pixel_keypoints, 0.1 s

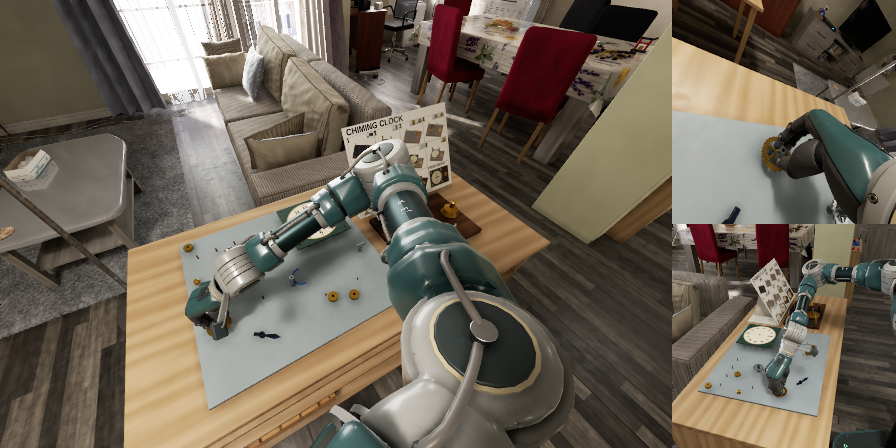R -279 230 609, 1 68 73, -100 2 -1, 4, tips 15 37 124, 24 57 126, 6 56 125, -10 40 60, -21 39 54. Base. Head -49 47. Camera 649, 0 -68 -73

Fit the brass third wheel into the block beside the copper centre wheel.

R358598469383636474375636474t501507498i499496498m500498499r500501498l501501498 E501500
